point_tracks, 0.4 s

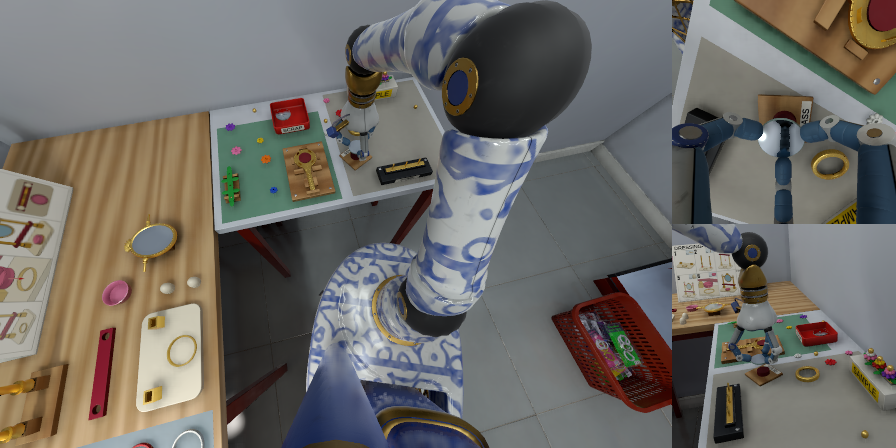R 58 -216 671, 1 40 92, -23 -89 39, 41, tips 0 -31 133, 23 13 132, -24 13 133. Camera 579, 0 -39 -92
0: (359.2, 109.5, 0.561)
1: (358.8, 153.9, 0.659)
2: (352.9, 137.2, 0.683)
3: (0.000, -0.031, 0.133)
4: (0.023, 0.013, 0.132)
5: (-0.024, 0.013, 0.133)

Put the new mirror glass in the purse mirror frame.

0: (355.1, 103.4, 0.545)
1: (354.5, 147.7, 0.646)
2: (350.1, 134.9, 0.664)
3: (0.000, -0.029, 0.132)
4: (0.019, 0.010, 0.130)
5: (-0.020, 0.011, 0.131)
